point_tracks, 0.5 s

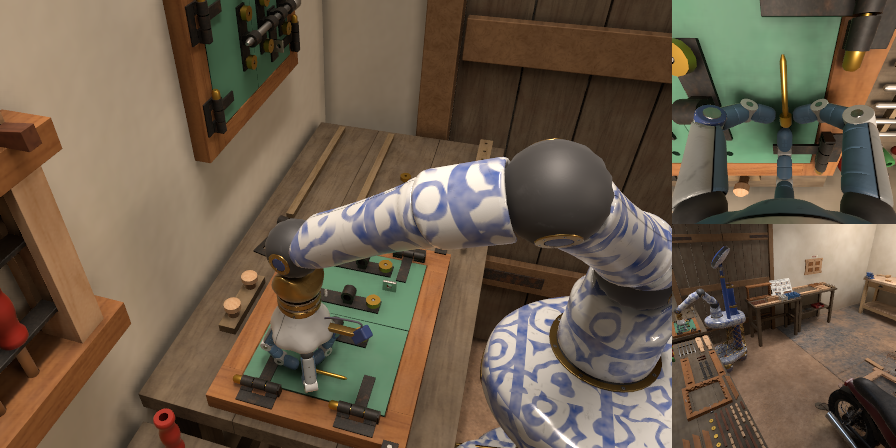R -47 224 873, 2 77 64, -74 44 -51, 22, tips 0 -19 133, 17 10 132, -15 10 131. Base. Camera 1557, -1 -77 -64
0: (300.0, 316.6, 0.797)
1: (315.0, 360.9, 0.884)
2: (293.9, 376.5, 0.863)
3: (0.000, -0.019, 0.133)
4: (0.017, 0.010, 0.132)
5: (-0.015, 0.010, 0.131)
base: (0.000, 0.000, 0.000)

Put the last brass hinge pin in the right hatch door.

0: (302.3, 310.1, 0.786)
1: (315.7, 354.1, 0.876)
2: (297.5, 372.5, 0.850)
5: (-0.016, 0.010, 0.132)
